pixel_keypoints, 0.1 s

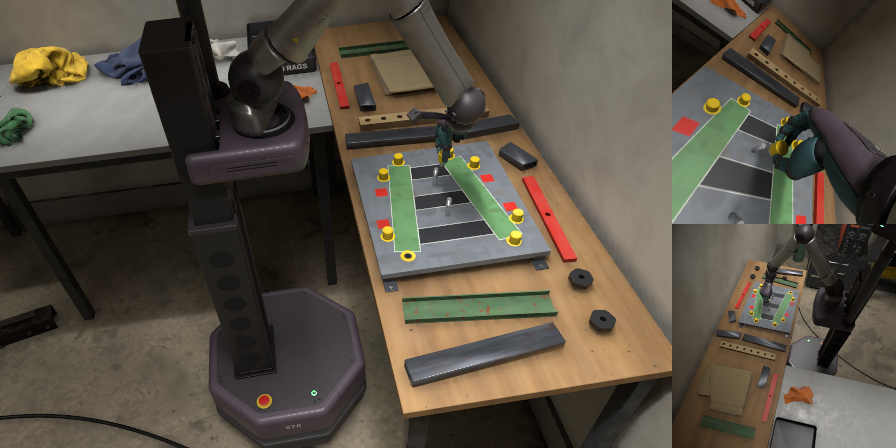R 264 -171 1324, 6 72 70, 2 -70 72, 17, tips 15 31 124, 24 64 125, 7 63 125, -10 42 56, -22 41 51. Base. Camera 1804, -6 -72 -70

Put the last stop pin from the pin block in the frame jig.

R603355478600423483599414475t501514496i499493498m499493497r500500500l501500501
